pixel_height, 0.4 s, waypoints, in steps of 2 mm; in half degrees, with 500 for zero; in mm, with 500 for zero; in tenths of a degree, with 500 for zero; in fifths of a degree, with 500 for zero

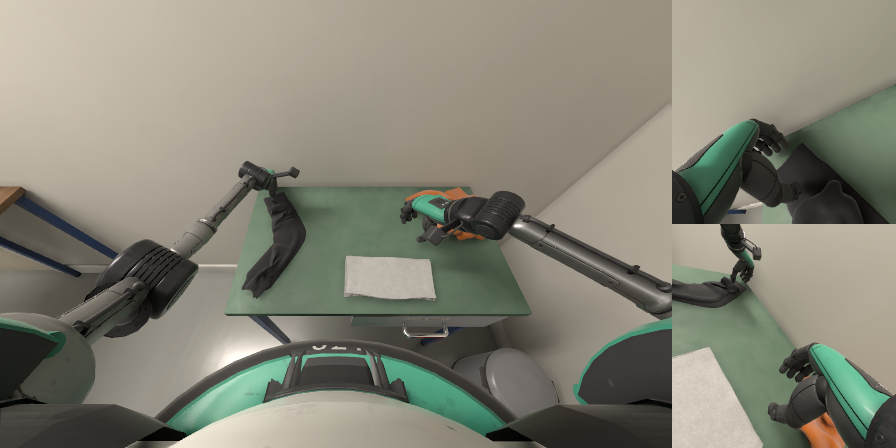R 198 471 328, -4 100 8, -42 -9 90, 46, tips 15 16 124, 21 77 125, 4 78 125, -13 78 122, -28 80 109. L -222 591 562, -1 100 4, 21 4 -98, 54, tips 15 -12 124, 21 -81 125, 4 -81 125, -12 -82 121, -27 -83 109. Base. Head 0 53. Camera 1420, 0 81 59, 100 0 0

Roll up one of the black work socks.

R412227475500500500499t500500500i500499500m500500500r500500500l500499500 L273194415500500500501m500500500r500501500l500500500 B500500500 E500500
